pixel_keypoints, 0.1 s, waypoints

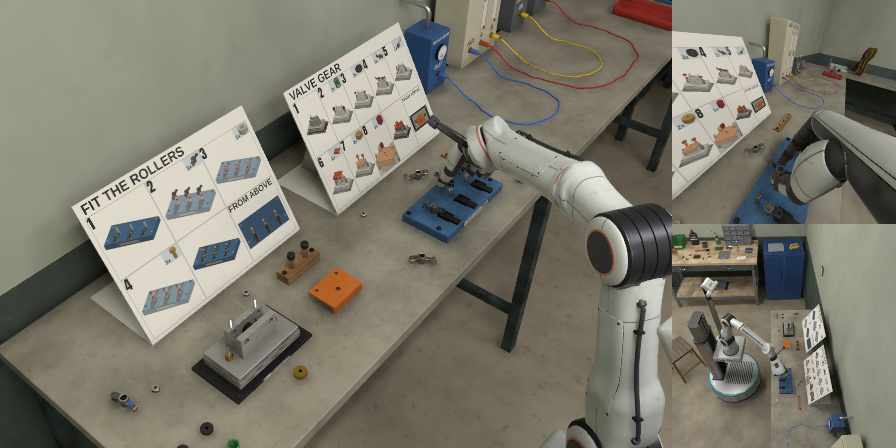R 244 -107 1630, -36 52 78, 49 -61 63, 4, tips 21 47 176, 23 82 178, 9 64 89, -15 61 79, -31 59 72. Base. Camera 1099, 0 -75 -67

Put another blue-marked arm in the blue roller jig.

R641378507612430507615424504t500507498i501493498m500499500r500500500l501500500 B500501500
